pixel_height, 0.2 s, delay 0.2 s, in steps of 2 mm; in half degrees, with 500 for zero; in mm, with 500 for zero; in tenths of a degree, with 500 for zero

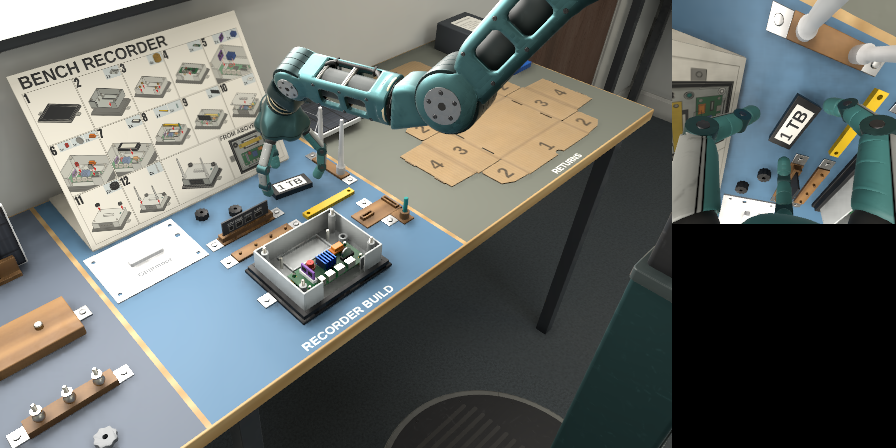R -91 654 915, 0 100 0, 53 0 -85, 89, tips 0 -41 153, 51 30 152, -51 30 152. Base. Camera 1486, 0 65 76, 100 -1 0

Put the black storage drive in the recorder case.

R285177409500500500501t500500500i500500500m501500500 B500500500
